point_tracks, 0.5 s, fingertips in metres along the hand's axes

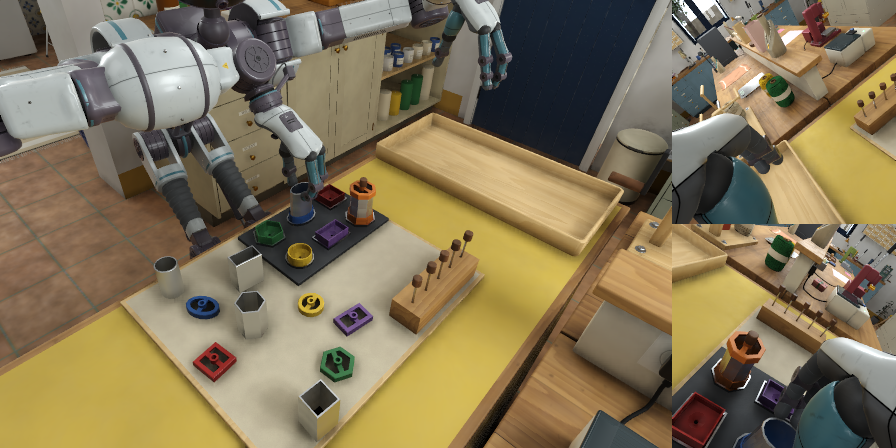R -70 -82 933, -3 76 65, 73 46 -51, 33, tips 21 28 153, 30 82 155, 6 82 154. L 276 -333 966, -4 76 64, -62 -52 58, 119, tips 21 14 152, 30 -130 154, 6 -130 154. Camera 651, 4 -76 -64
0: (300.0, 132.6, 0.855)
1: (292.8, 178.5, 0.946)
2: (310.3, 189.2, 0.919)
3 thumb: (0.021, 0.028, 0.153)
4 index: (0.030, 0.082, 0.155)
5 middle: (0.006, 0.082, 0.154)
10: (476.2, 9.2, 0.889)
11: (438.2, 58.7, 1.006)
12: (489.0, 79.6, 0.926)
13 thumb: (0.021, 0.014, 0.152)
14 index: (0.030, -0.130, 0.154)
15 middle: (0.006, -0.130, 0.154)

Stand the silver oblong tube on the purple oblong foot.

0: (278.5, 136.8, 0.786)
1: (270.9, 184.1, 0.882)
2: (293.5, 199.6, 0.846)
3 thumb: (0.021, 0.023, 0.153)
4 index: (0.030, 0.092, 0.155)
5 middle: (0.006, 0.092, 0.154)
10: (476.1, 8.9, 0.889)
11: (438.1, 58.5, 1.007)
12: (488.9, 79.3, 0.926)
